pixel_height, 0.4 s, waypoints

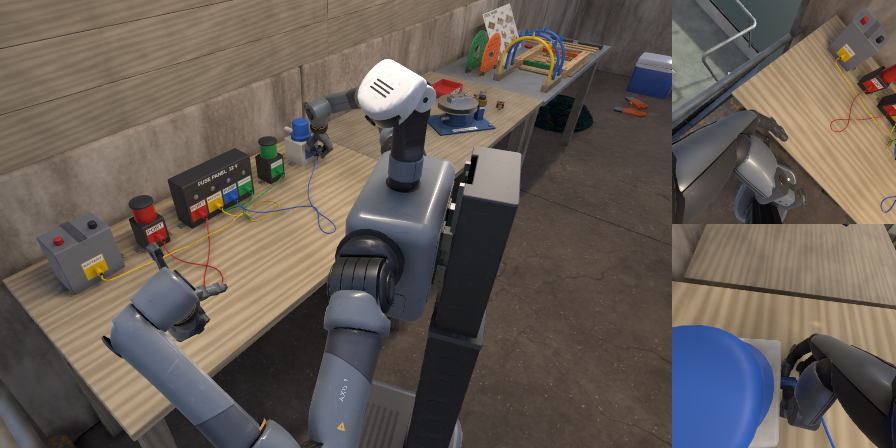R -92 861 1546, -54 84 1, 78 50 36, 0, tips 12 35 106, 25 57 109, 6 45 63, -14 43 56. L -252 657 590, 39 52 76, 66 -73 16, 48, tips 17 -2 124, 28 -90 125, 6 -44 75, -13 -40 66. Base. Camera 898, 0 61 79, 100 0 0

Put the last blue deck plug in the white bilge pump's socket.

R309154038500500501500t509520489i498480486m500500499r500500500 L205302241500500500501t500499500i500500500m500500500r500500500 B500500500
